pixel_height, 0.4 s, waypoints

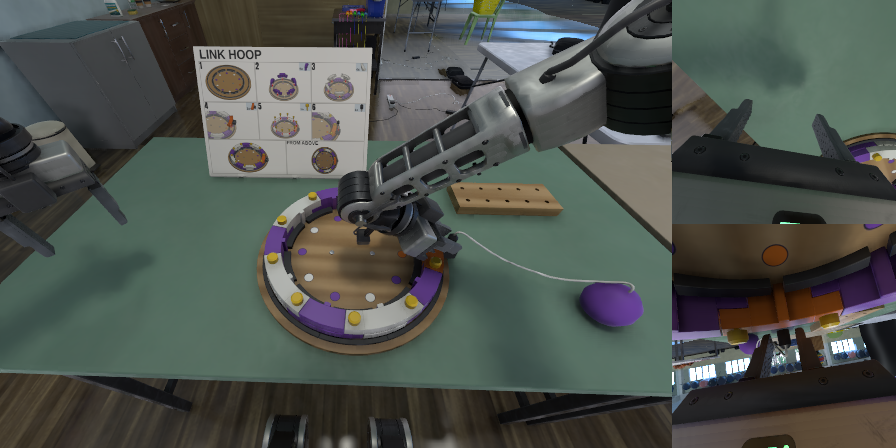R 204 356 294, 82 56 11, -13 1 99, 31. L -381 286 252, 0 100 0, 74 0 67, 83. Base. Head 2 47. Camera 416, 0 73 68, 100 0 0

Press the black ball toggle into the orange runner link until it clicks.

R446234071500500501500 L082230130 B500500500 E500500
